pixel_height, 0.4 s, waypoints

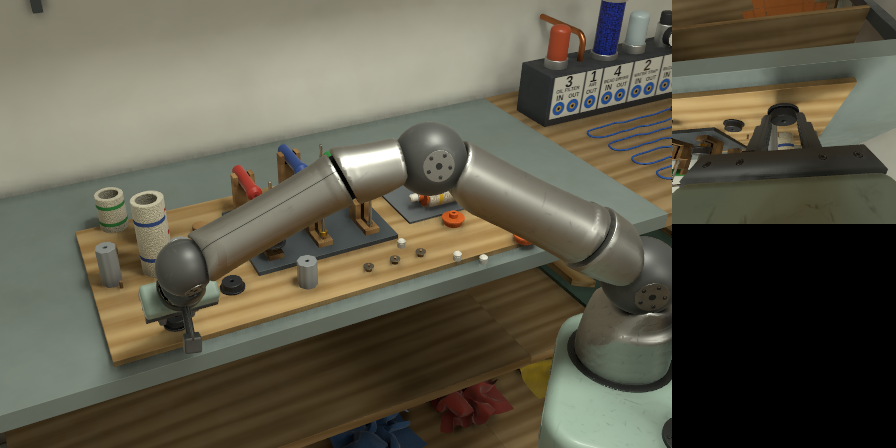R -269 763 934, -25 80 54, -91 0 -41, 36. Base. Camera 825, -1 54 84, 100 1 0

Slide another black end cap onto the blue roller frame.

R223228169500500500491 B500500500
